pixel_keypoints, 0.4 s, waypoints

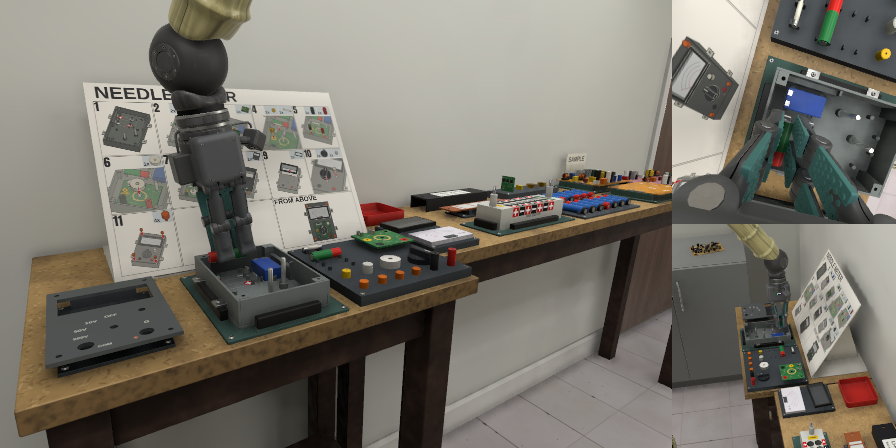R -141 25 576, 13 93 35, 54 23 -81, 13. Camera 219, 2 -97 -26

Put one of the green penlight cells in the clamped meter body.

R376416508394541499400546517
